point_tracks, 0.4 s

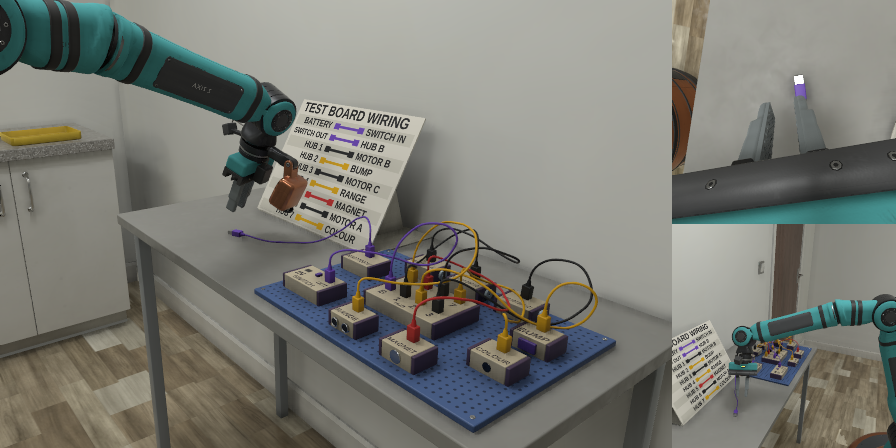R -211 -45 1274, -36 80 48, 45 -30 84, 22. Camera 1199, 0 -95 -31
0: (252.4, 153.8, 1.216)
1: (229.8, 204.7, 1.256)
2: (241.4, 199.3, 1.291)

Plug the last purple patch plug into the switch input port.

0: (257.3, 169.8, 1.245)
1: (232.9, 217.3, 1.288)
2: (245.2, 212.3, 1.322)
